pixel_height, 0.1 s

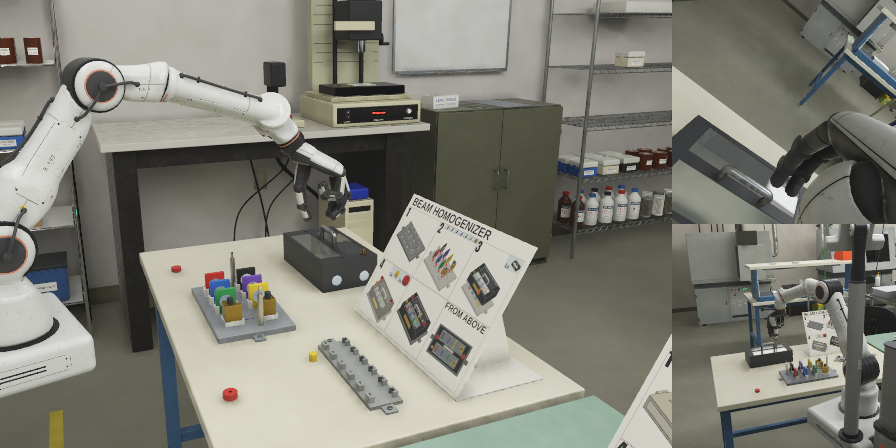R -43 448 1609, -1 100 -1, 91 1 41, 44, tips 21 33 177, 34 98 178, 9 99 178, -14 57 94, -31 55 84. Camera 625, 0 29 96, 100 0 0

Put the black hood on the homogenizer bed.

R325213162502499499495t500502500i500498500m500497500r500500500l500500500
